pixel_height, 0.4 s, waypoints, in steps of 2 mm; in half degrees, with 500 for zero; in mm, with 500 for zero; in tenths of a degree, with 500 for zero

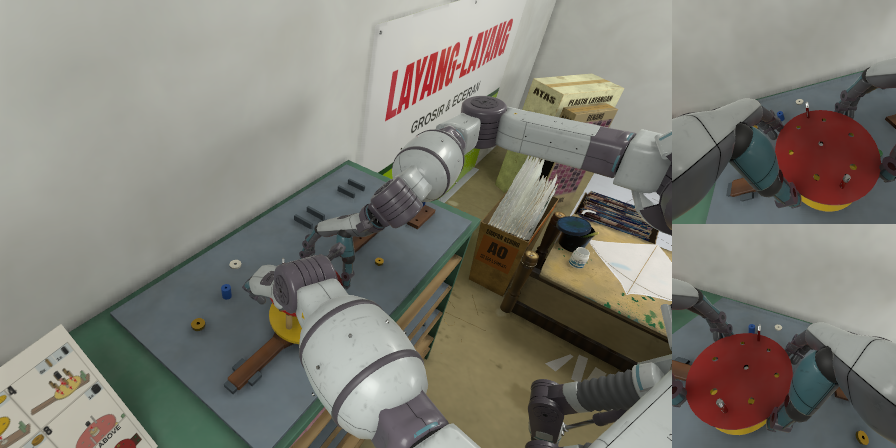R 26 721 725, -16 95 -25, -73 5 68, 101, tips 17 -3 153, 31 122 154, 9 115 154. L -60 719 608, 19 95 24, 86 -4 -51, 103, tips 17 4 153, 31 -124 154, 9 -116 155. Base. Camera 1677, 4 63 78, 100 -7 0

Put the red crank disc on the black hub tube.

R324269477499501500487t506503501i501497501m500502500 L286304477499501500482t505490502i502510502m500503500 B500500500
